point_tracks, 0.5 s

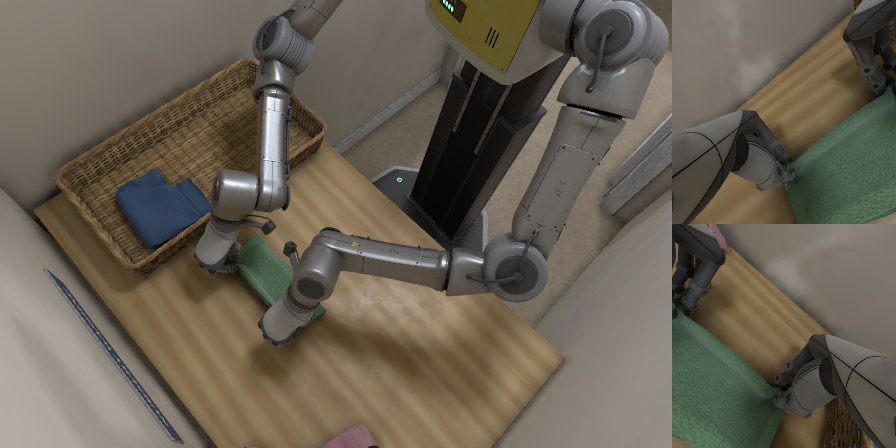R -237 90 1131, 8 31 95, -66 72 -18, 1, tips 16 37 135, 28 52 135, 6 56 137, -12 52 131. L -105 214 1075, 10 33 94, 76 -63 14, 0, tips 17 -40 135, 20 -56 136, 6 -55 136, -11 -52 132. Base. Camera 1089, 6 -46 -89
0: (212.5, 249.1, 1.017)
1: (232.4, 259.8, 1.133)
2: (225.8, 266.8, 1.129)
3: (0.016, 0.037, 0.135)
4: (0.028, 0.052, 0.135)
5: (0.006, 0.056, 0.137)
6: (-0.012, 0.052, 0.131)
10: (273.0, 314.5, 0.962)
11: (289.0, 320.7, 1.076)
12: (281.7, 326.9, 1.073)
13: (0.017, -0.040, 0.135)
14: (0.020, -0.056, 0.136)
15: (0.006, -0.055, 0.136)
16: (-0.011, -0.052, 0.132)
base: (0.000, 0.000, 0.000)

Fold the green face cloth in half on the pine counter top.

0: (212.4, 249.1, 1.018)
1: (238.8, 253.0, 1.137)
2: (219.1, 273.7, 1.125)
3: (0.014, 0.021, 0.134)
4: (0.024, 0.080, 0.135)
5: (0.007, 0.079, 0.135)
6: (-0.012, 0.078, 0.131)
10: (273.0, 314.6, 0.962)
11: (297.0, 314.0, 1.079)
12: (273.7, 334.0, 1.070)
13: (0.014, -0.021, 0.134)
14: (0.025, -0.080, 0.136)
15: (0.006, -0.080, 0.136)
16: (-0.011, -0.077, 0.132)
